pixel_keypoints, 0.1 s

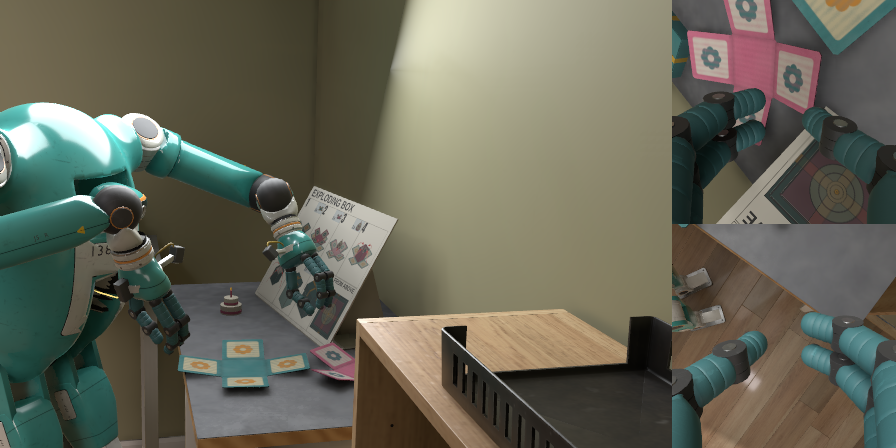R -271 181 1316, 20 86 47, 79 15 -60, 21, tips 0 -20 145, 12 19 147, -12 19 147. L -40 156 1630, 36 91 -20, -66 40 64, 23, tips 0 21 145, 12 -20 147, -12 -20 147. Base. Camera 593, 3 -98 -20

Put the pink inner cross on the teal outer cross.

R306575500319663501339673499t500500500i500500500m500500500 L459546498474635499489622497t500500500i500500500m500500500 B500500500
